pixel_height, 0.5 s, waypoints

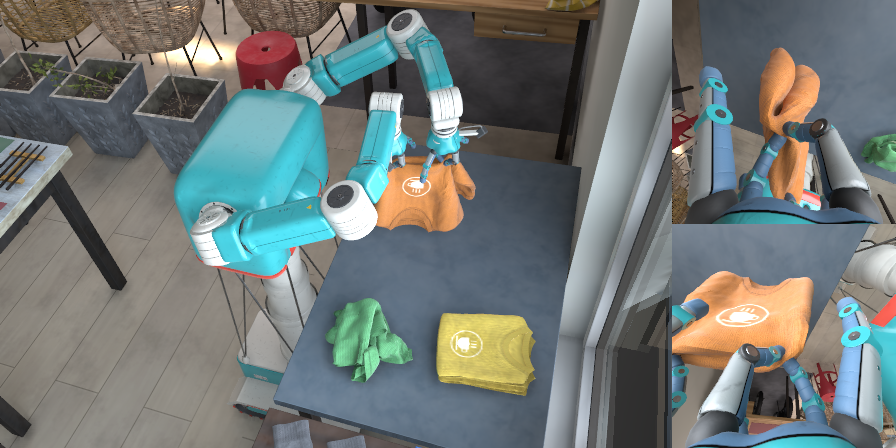R 14 1096 1179, 2 98 20, -66 -13 74, 0, tips 0 -7 121, 75 0 122, 0 5 118, -76 0 122. L 144 1097 1175, 2 98 19, 67 13 -73, 0, tips 0 7 120, 83 0 119, 0 -5 119, -75 0 122. Base. Camera 1369, -9 74 67, 99 12 0

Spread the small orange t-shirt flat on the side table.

R387155239526522495500t500525478i501500500m500470471r500500500 L437160238526523495500t500477481i502500499m500531470r500500500 B500500500
